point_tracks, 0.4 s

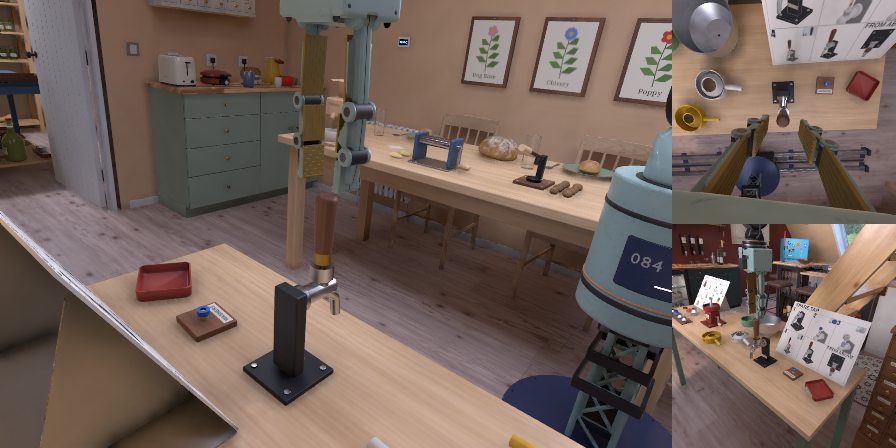R -10 -74 537, -7 93 37, -61 -33 72, 60. Camera 421, 7 -92 -37
0: (333.5, 60.4, 0.492)
1: (347.6, 171.6, 0.508)
2: (309.1, 156.3, 0.566)

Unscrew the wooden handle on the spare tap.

0: (331.1, 106.2, 0.507)
1: (341.2, 211.0, 0.527)
2: (310.0, 195.2, 0.576)
